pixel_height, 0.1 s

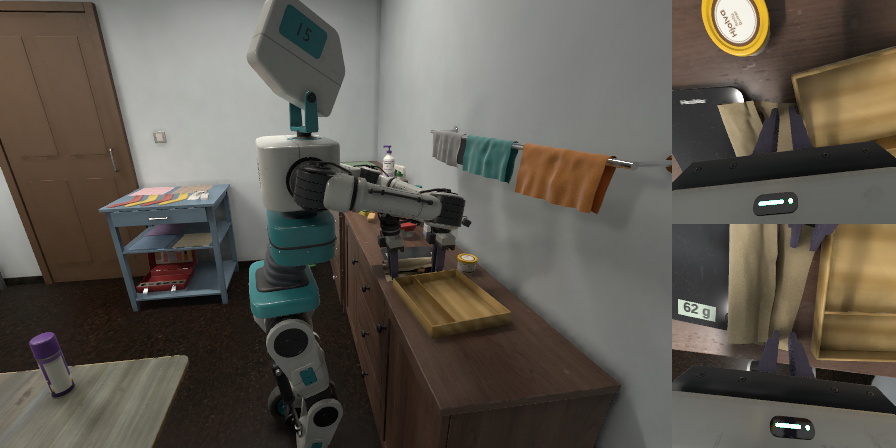R 197 569 1005, 11 99 2, 12 1 -99, 17. L 353 571 1016, -1 100 0, 13 0 -99, 19. Base. Camera 588, -1 35 94, 100 2 0

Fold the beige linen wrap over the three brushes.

R393274016 L435273015 B500500500
